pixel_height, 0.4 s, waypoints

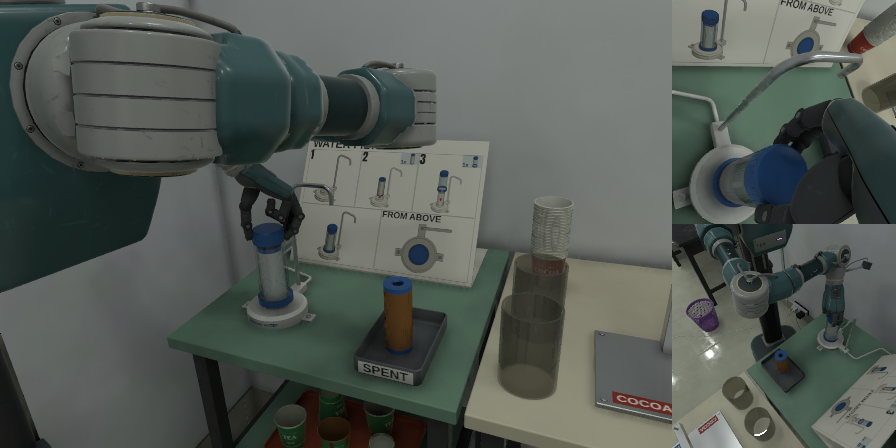R -144 330 824, -14 99 -4, 92 14 35, 50, tips 15 12 125, 24 77 125, 6 78 125, -10 43 55, -22 42 51. Camera 499, -3 37 93, 100 7 0

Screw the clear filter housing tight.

R268231169499565499485t502535492i498482496m500481494r500500500l500500500
